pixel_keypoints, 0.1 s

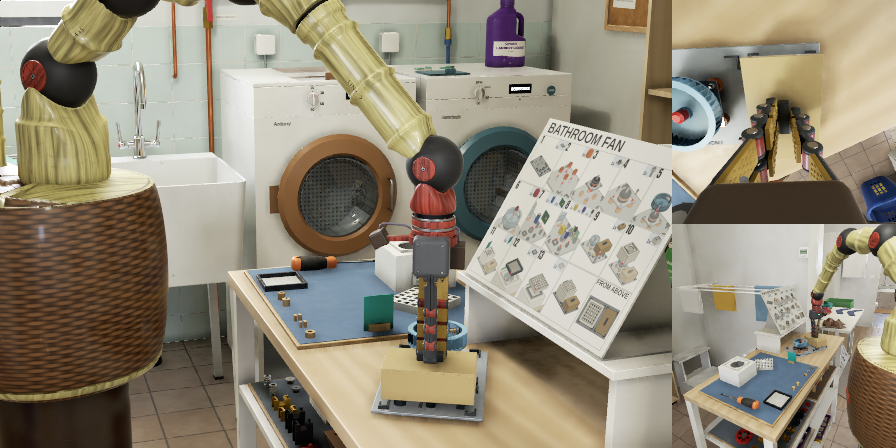R 142 185 1448, 0 97 24, -18 23 -96, 13. Base. Camera 616, 0 -97 -24

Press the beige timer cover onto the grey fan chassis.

R595571501594682497592690505
